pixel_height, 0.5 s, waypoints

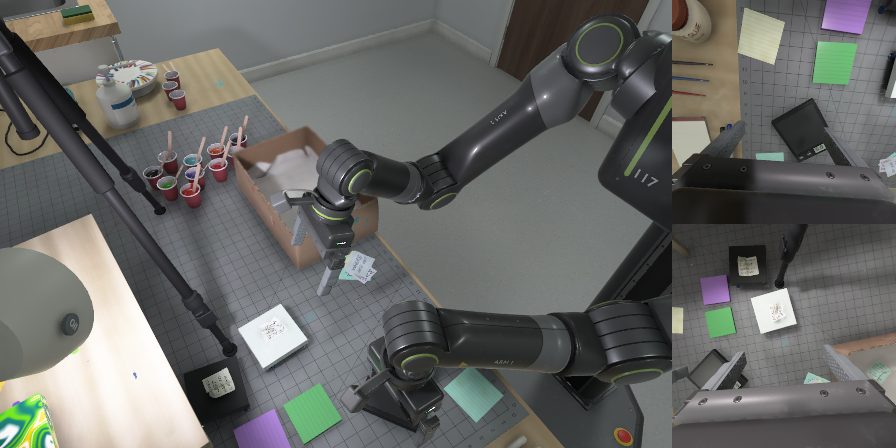R -47 624 482, -28 95 -12, -42 -2 91, 110. L 90 683 259, 0 100 0, -50 0 86, 110. Camera 802, 0 73 68, 100 0 0

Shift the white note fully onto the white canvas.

done
